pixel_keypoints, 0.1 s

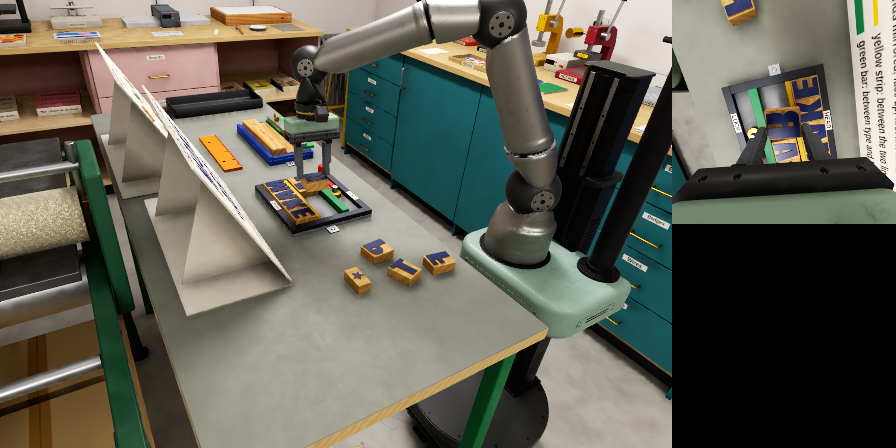R -51 -118 1025, 1 90 44, -93 17 -33, 50. Base. Camera 556, 5 -84 -54

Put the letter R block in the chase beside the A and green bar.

R473344531487418530464426528
